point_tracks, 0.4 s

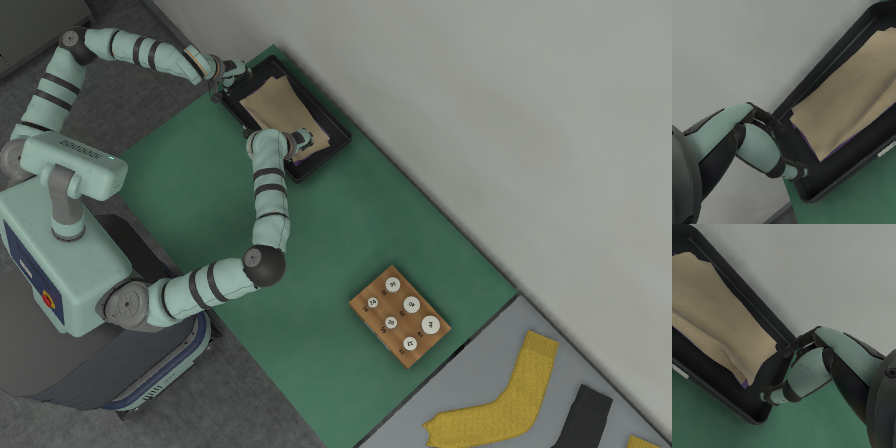R -92 -187 1613, -1 32 95, 75 -62 22, 36, tips 13 6 105, 13 72 105, 5 37 62. L -255 -366 1671, -1 32 95, -76 62 -22, 35, tips 13 -6 105, 12 -72 106, 6 -36 62. Base. Camera 1555, 1 -32 -95
0: (296.4, 127.7, 1.500)
1: (290.4, 156.0, 1.607)
2: (307.1, 142.9, 1.619)
3: (0.013, 0.006, 0.105)
4: (0.013, 0.072, 0.105)
5: (0.005, 0.037, 0.062)
10: (231.4, 58.2, 1.558)
11: (229.7, 90.0, 1.665)
12: (246.3, 78.1, 1.677)
13: (0.013, -0.006, 0.105)
14: (0.012, -0.072, 0.106)
15: (0.006, -0.036, 0.062)
base: (0.000, 0.000, 0.000)

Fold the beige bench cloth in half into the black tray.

0: (287.6, 141.0, 1.453)
1: (282.1, 169.2, 1.561)
2: (299.3, 155.6, 1.573)
10: (206.8, 54.3, 1.524)
11: (206.7, 87.1, 1.632)
12: (223.7, 74.8, 1.644)
14: (0.012, -0.073, 0.106)
